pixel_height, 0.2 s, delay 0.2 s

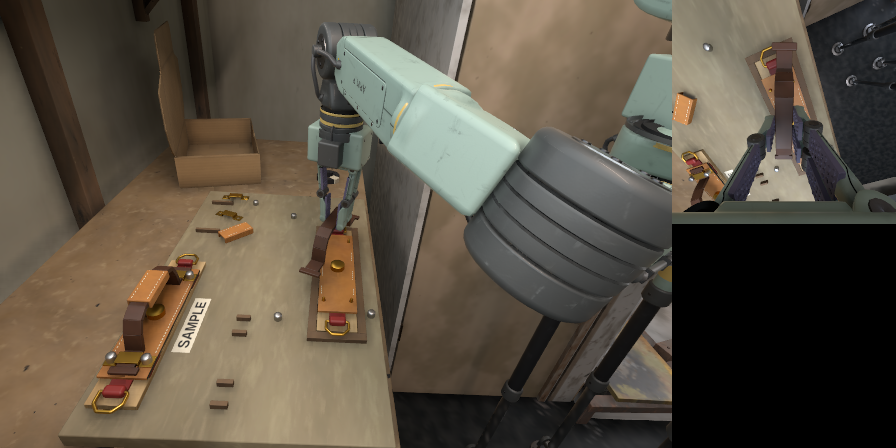R 18 315 532, 0 100 1, 93 0 -37, 21. Base. Camera 436, 3 53 84, 100 -6 0

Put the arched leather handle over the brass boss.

R340224121499467499479
